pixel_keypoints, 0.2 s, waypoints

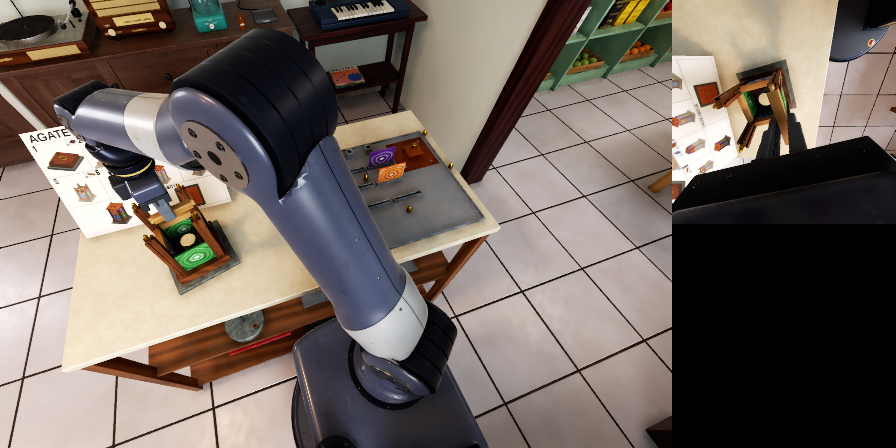R -339 -26 595, -4 56 82, 59 68 -44, 13. Base. Camera 757, 0 -55 -84

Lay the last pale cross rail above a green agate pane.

R294433533323487523326498532 B500500500
